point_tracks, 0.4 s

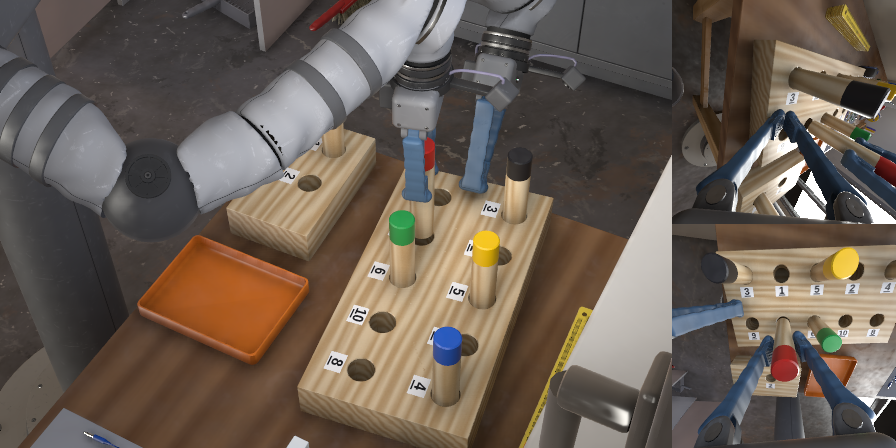R 100 -55 1296, 5 68 73, -24 72 -65, 28. L 179 -54 1412, -21 97 13, -31 7 -95, 0. Camera 1073, -5 -68 -73
0: (420.3, 99.6, 1.208)
1: (423.1, 162.6, 1.312)
2: (415.5, 190.8, 1.281)
10: (494.3, 89.8, 1.396)
11: (471.8, 181.6, 1.402)
12: (474.7, 181.1, 1.421)

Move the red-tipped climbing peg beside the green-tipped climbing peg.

0: (420.3, 111.4, 1.221)
1: (422.6, 175.6, 1.321)
2: (416.6, 198.3, 1.296)
10: (494.0, 92.8, 1.399)
11: (471.6, 184.3, 1.406)
12: (474.5, 183.8, 1.425)
